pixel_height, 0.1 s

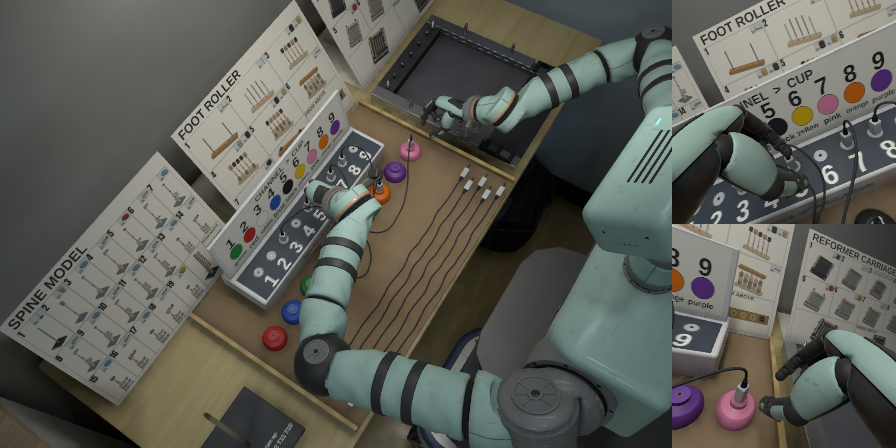R 144 1170 811, -46 88 -11, -48 -14 86, 12, tips 13 22 104, 13 57 105, 6 37 61. L -76 1124 618, 14 93 35, 90 3 -43, 13, tips 13 -22 105, 13 -57 105, 5 -36 62. Base. Camera 1273, -5 90 44, 100 5 0

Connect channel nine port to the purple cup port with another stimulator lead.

R432121125511495485501t500500500i500500500m500500500 L329217142484502507501t500500499i499500500m500500500 B500500500
